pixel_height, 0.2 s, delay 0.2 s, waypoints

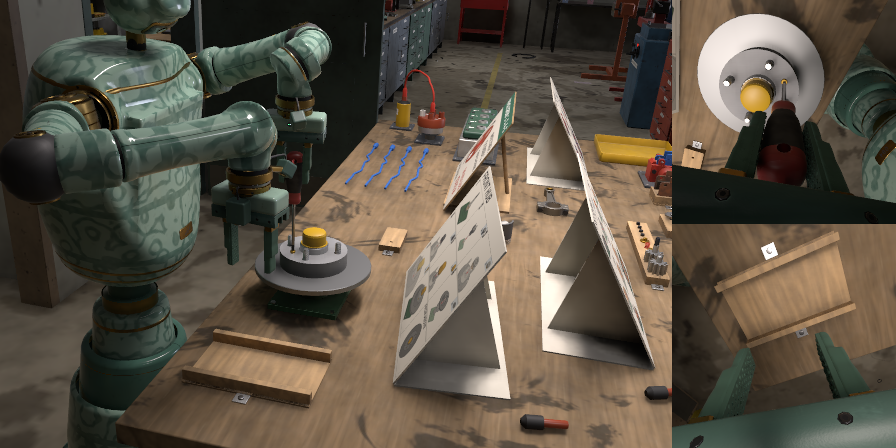R -116 473 960, 1 100 -1, 91 -1 -40, 56. L -63 413 1203, 0 100 3, -99 0 11, 33. Base. Camera 684, 1 39 92, 100 -4 0

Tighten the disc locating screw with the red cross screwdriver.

R250259211 L291176269500605501491 B500500500
